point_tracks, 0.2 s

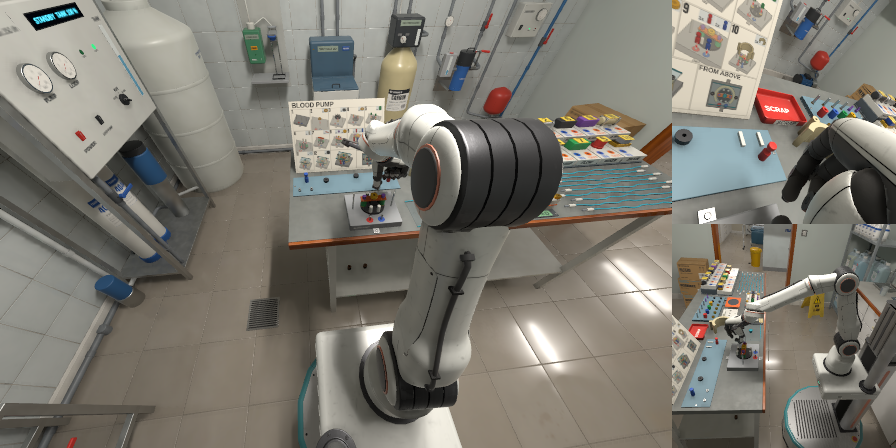R 180 -159 867, 3 61 79, 60 -64 47, 6, tips 25 46 152, 26 87 154, 9 62 103, -14 57 92, -30 56 83. Base. Camera 671, 0 -64 -77
0: (386.3, 155.6, 0.772)
1: (379.8, 183.8, 0.861)
2: (383.2, 180.0, 0.873)
3: (0.025, 0.046, 0.152)
4: (0.026, 0.087, 0.154)
5: (0.009, 0.062, 0.103)
6: (-0.014, 0.057, 0.092)
7: (-0.030, 0.056, 0.083)
base: (0.000, 0.000, 0.000)

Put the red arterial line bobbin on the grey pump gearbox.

0: (390.9, 150.1, 0.806)
1: (383.9, 177.7, 0.896)
2: (388.4, 174.2, 0.907)
3: (0.025, 0.042, 0.154)
4: (0.025, 0.091, 0.156)
5: (0.008, 0.062, 0.105)
6: (-0.014, 0.057, 0.094)
7: (-0.030, 0.056, 0.085)
